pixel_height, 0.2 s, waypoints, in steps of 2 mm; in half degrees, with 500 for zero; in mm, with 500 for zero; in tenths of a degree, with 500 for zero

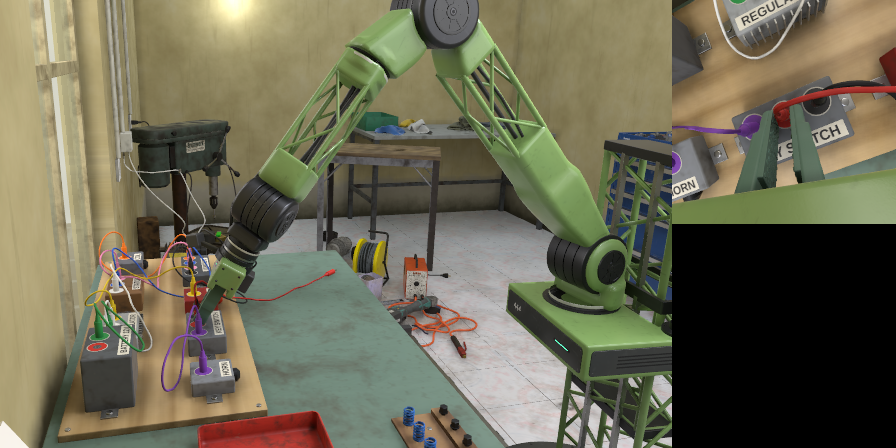R -239 471 1014, -50 86 -4, -9 0 100, 14. Base. Camera 1374, 1 27 96, 100 -2 0

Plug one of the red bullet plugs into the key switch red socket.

R197320452500500500506 B500500500
